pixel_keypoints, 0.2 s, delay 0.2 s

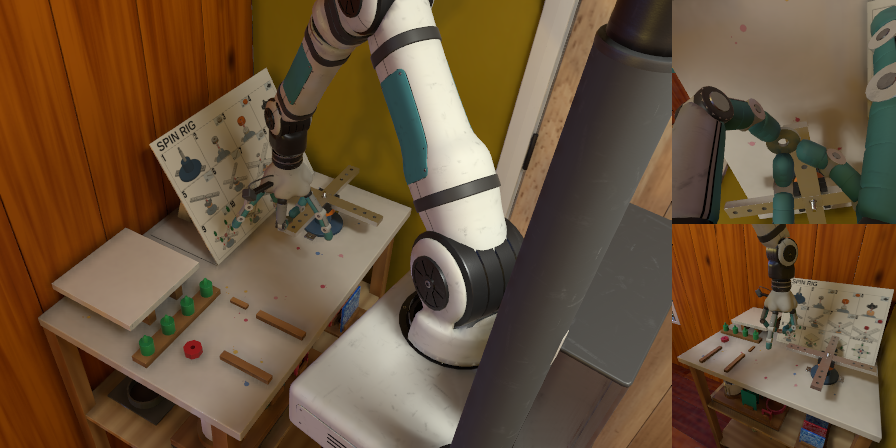R -105 -7 1261, -7 76 64, 12 -63 76, 21, tips 0 -19 132, 97 -32 142, 11 15 133, -11 15 132, -93 -30 143. Base. Camera 952, 7 -76 -65

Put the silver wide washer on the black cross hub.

R477392571475464573475453562t500502498i500500500m498497498r501498499l500500500 B500500500
